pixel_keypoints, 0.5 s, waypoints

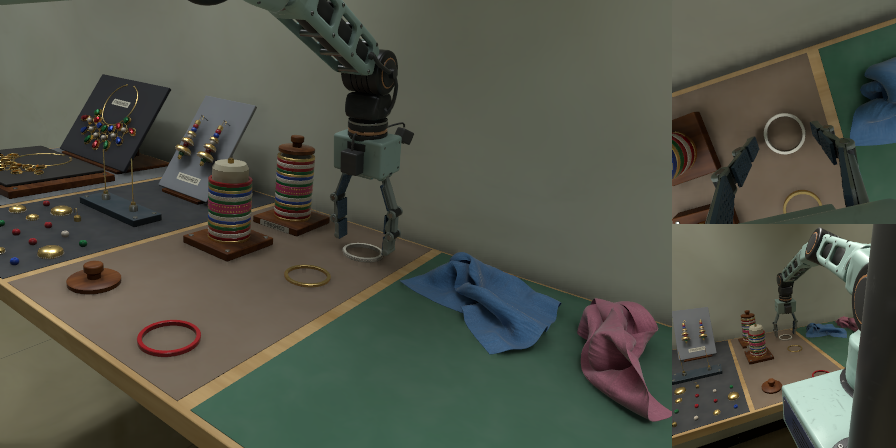R 49 21 905, -1 90 43, 78 27 -56, 89. Base. Camera 355, 9 -94 -34

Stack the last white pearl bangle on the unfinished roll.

R528433506503515505552542506 B500500500
